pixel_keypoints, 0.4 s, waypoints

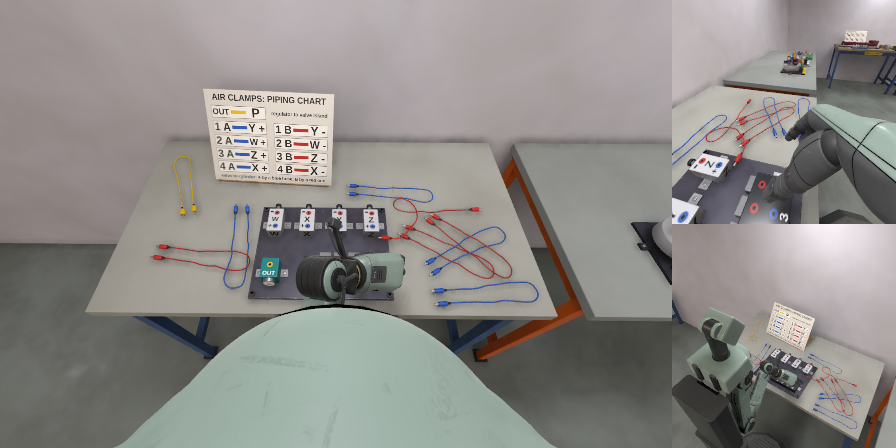R 103 88 744, 2 2 100, 100 9 -2, 56, tips 19 9 152, 20 115 151, 8 53 89, -13 49 79. Base. Head 0 56. Camera 822, 0 -56 -83

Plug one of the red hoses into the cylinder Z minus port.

R547560500520549500562555500t501478495i500510497m500500500r500500501 B499500500 E499500
